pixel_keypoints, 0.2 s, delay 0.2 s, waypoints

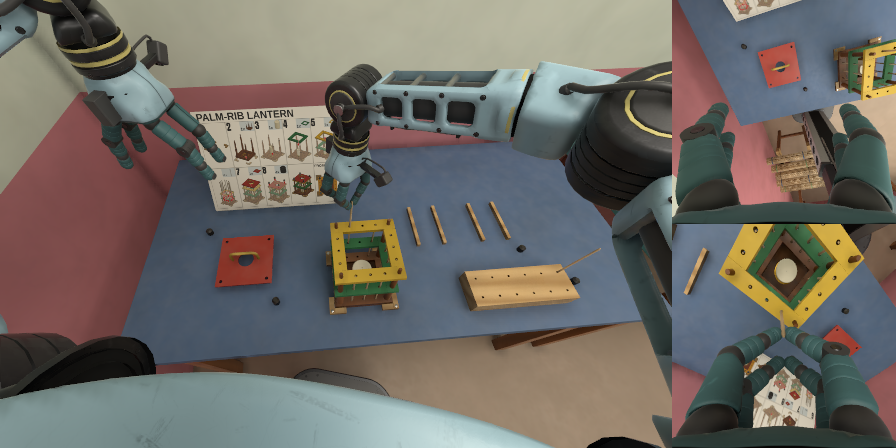R 18 -57 565, -4 57 82, -71 56 -43, 1, tips 19 -9 131, 19 8 132, -19 7 131, -19 -7 131. L -248 -100 406, 0 55 84, 98 14 -9, 112, tips 19 66 131, 19 -66 131, -19 -66 131, -19 66 131. Base. Camera 719, 0 -55 -84

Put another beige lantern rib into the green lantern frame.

R512396515512457514503466510t500503499i500496498m500498500r500502500 L283282500377408500297392500 B500500500
